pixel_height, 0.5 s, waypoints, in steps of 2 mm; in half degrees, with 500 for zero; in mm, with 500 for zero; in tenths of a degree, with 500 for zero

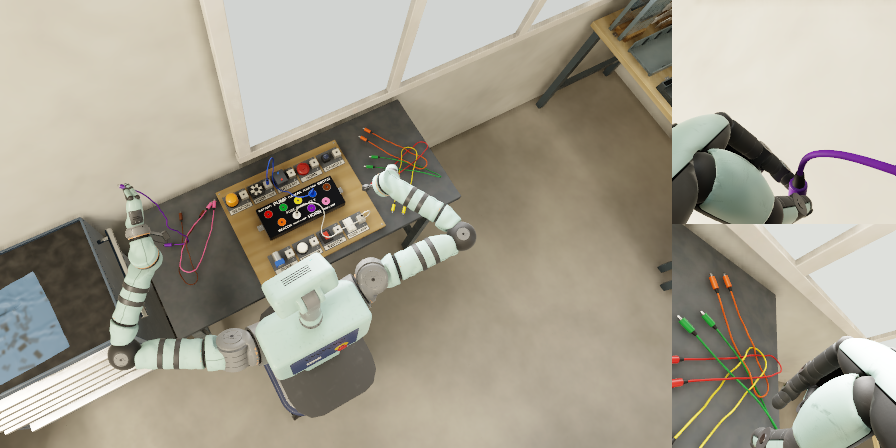R 323 1633 750, 25 97 -6, 20 0 98, 11, tips 13 23 104, 13 56 105, 5 37 63. L -493 1343 567, -52 27 81, -15 91 -39, 1, tips 13 -30 104, 13 -49 105, 6 -38 53. Base. Camera 2694, 7 94 33, 100 -7 0

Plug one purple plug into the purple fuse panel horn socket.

R391180531500500500499t500500500i500500500m500500500 L111171734500500500499t503478490i504521490m500500500 B500500500
